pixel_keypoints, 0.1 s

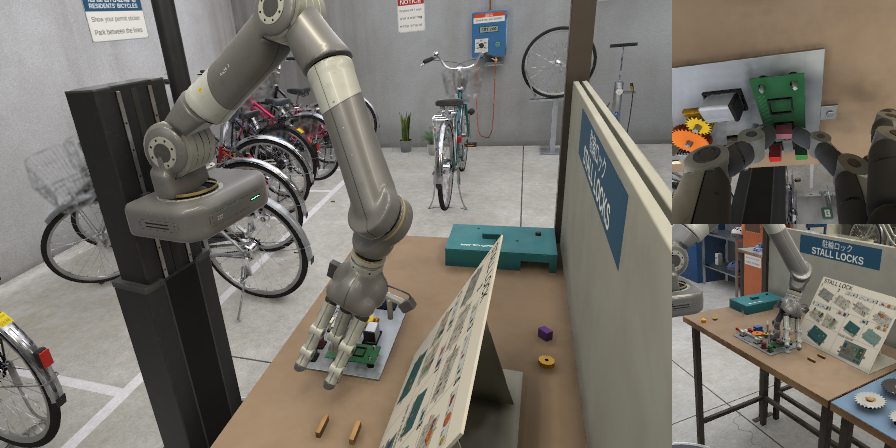R 17 219 924, -19 84 51, -49 36 -79, 16, tips 0 -21 176, 30 108 170, 0 18 179, -30 108 170. Base. Camera 599, -10 -92 -38

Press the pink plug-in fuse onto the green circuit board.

R516597499510665493505675506t500504499i500506496m500493497r500506496 B500500500
